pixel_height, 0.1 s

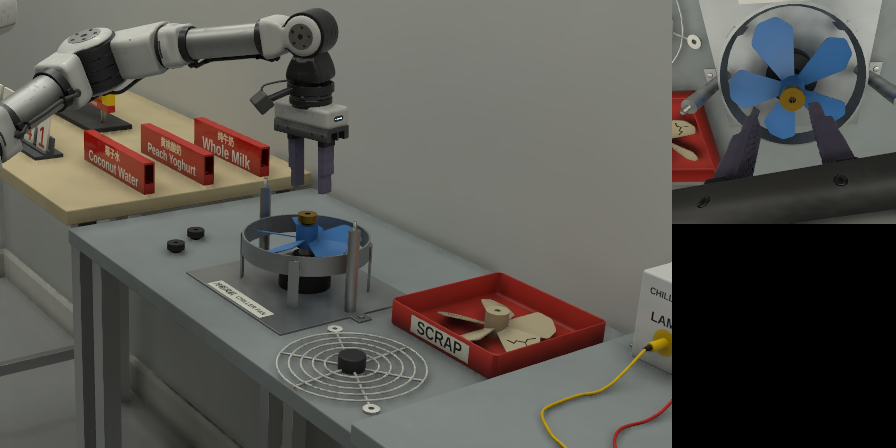R -13 492 1615, 5 100 0, -73 3 69, 46. Camera 667, 2 33 94, 100 -5 0

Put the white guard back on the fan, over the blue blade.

R312174189498481497500
